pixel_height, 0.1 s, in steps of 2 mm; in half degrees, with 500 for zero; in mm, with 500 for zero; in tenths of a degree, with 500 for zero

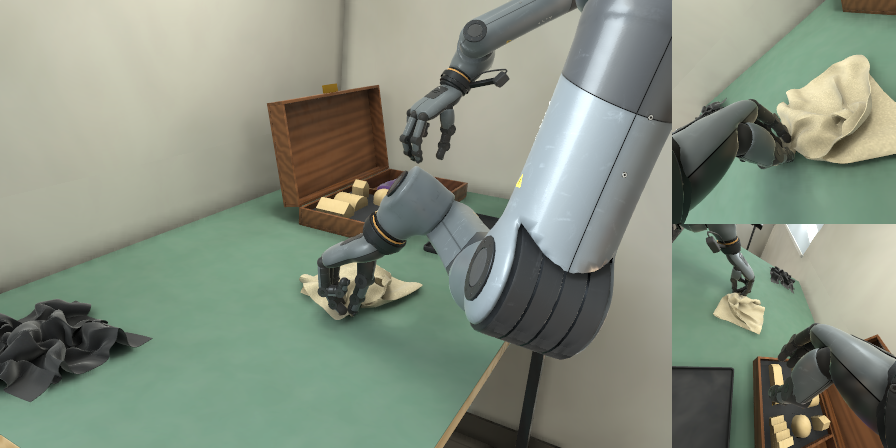R 197 259 1144, 0 100 0, -90 1 -44, 40, tips 17 19 124, 26 75 125, 6 75 125, -13 40 67. L 35 427 808, 1 100 0, 89 -1 -45, 3, tips 16 -38 125, 25 -64 125, 6 -51 126, -13 -41 66. Base. Camera 1224, 1 34 94, 100 -4 0

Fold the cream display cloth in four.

R427152482500500500499t500500500i500500500m500500500r500500500 L347304397500500500497t504472487i499514496m500516491r500500497
